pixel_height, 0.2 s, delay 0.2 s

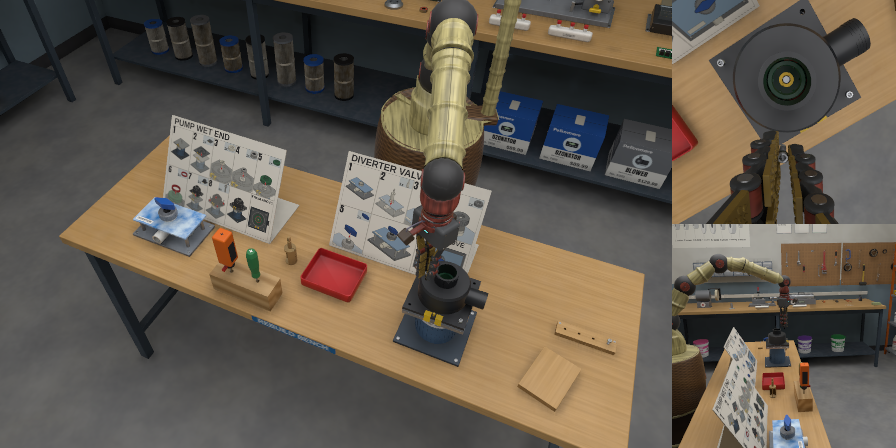R 192 968 771, 1 100 0, 59 0 -81, 7. Base. Camera 1259, -1 72 69, 100 2 0

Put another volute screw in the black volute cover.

R410289213500492500493 B500500500
